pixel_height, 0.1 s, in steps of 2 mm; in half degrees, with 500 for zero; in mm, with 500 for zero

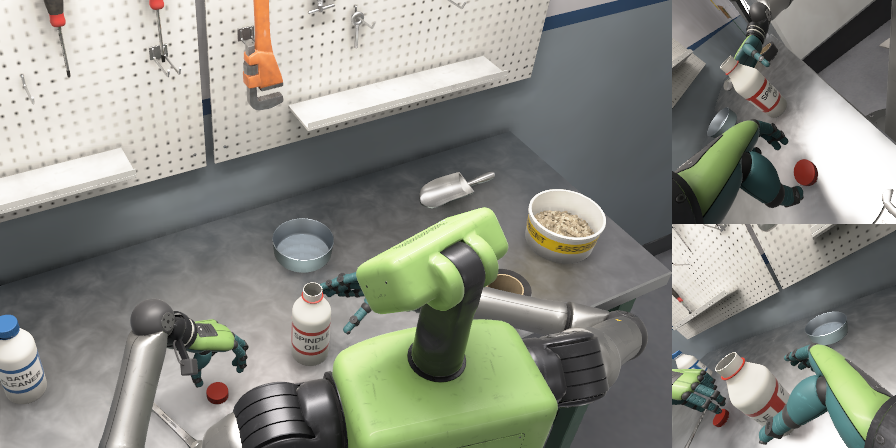R 65 1187 1070, -83 42 -35, -39 0 92, 96, tips 15 -12 123, 21 106 124, 4 106 125, -13 107 122, -28 104 102. L -156 1237 939, 0 100 1, -85 1 -53, 65, tips 15 -7 125, 24 -87 126, 6 -86 125, -10 -40 66, -21 -39 60. Camera 2199, 4 67 74, 100 -5 0

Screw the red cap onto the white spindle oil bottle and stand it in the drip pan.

R325312503 L218379471500500500496t500499500i500501500m501503500r500500500l500500500
